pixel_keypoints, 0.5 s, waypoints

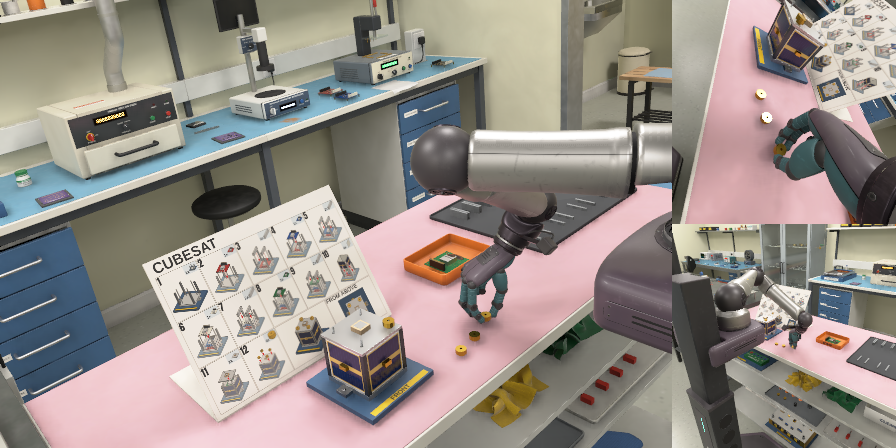R 295 175 1236, 14 90 41, -97 20 -10, 12, tips 15 33 124, 24 61 125, 6 60 125, -10 41 64, -21 39 58. Base. Camera 1585, -14 -90 -41

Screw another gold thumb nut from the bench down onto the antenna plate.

R645540495651619498644625491t502516495i498492497m500492497r500500494l501501495 B500500500
